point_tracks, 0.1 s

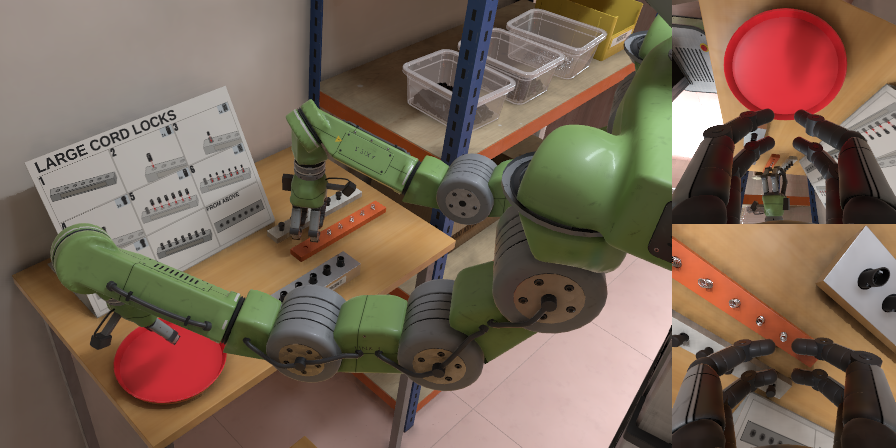R -55 16 1403, -3 77 63, -15 62 -77, 15, tips 18 -16 130, 18 15 130, -18 15 130, -18 -15 130. L -275 157 1109, 20 45 87, -85 -36 38, 21, tips 18 19 146, 18 -19 146, -18 -18 146, -18 19 147. Base. Camera 943, 4 -77 -64
0: (308.5, 183.5, 1.327)
1: (309.5, 225.5, 1.417)
2: (306.4, 236.3, 1.390)
3: (0.018, -0.016, 0.130)
4: (0.018, 0.015, 0.130)
5: (-0.018, 0.015, 0.130)
6: (-0.018, -0.015, 0.130)
10: (131.0, 293.3, 1.004)
11: (155.2, 314.6, 1.117)
12: (174.6, 325.3, 1.101)
13: (0.018, 0.019, 0.146)
14: (0.018, -0.019, 0.146)
15: (-0.018, -0.018, 0.146)
16: (-0.018, 0.019, 0.147)
base: (0.000, 0.000, 0.000)

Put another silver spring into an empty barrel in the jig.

0: (308.8, 185.3, 1.329)
1: (309.3, 226.9, 1.419)
2: (306.2, 237.8, 1.392)
10: (131.1, 293.4, 1.004)
11: (155.3, 314.6, 1.116)
12: (174.8, 325.3, 1.101)
15: (-0.018, -0.018, 0.147)
